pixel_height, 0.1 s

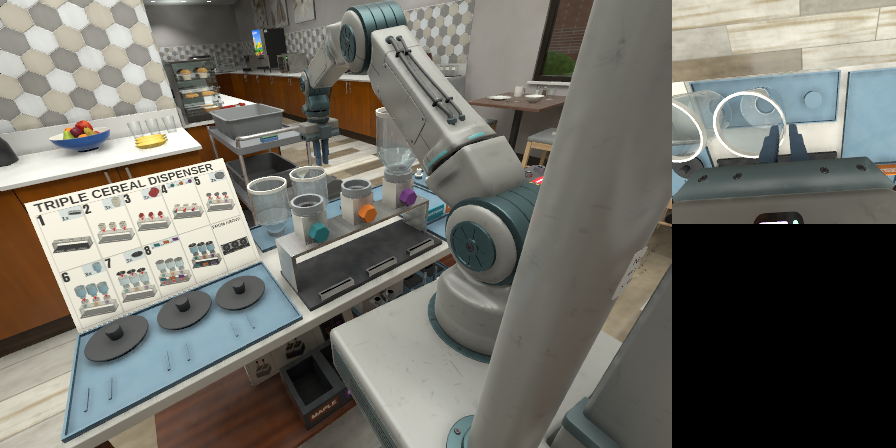R -66 304 921, -1 100 0, 84 1 54, 14. Base. Camera 502, -4 50 86, 100 7 0

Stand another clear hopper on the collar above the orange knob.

R322162191 B500500500
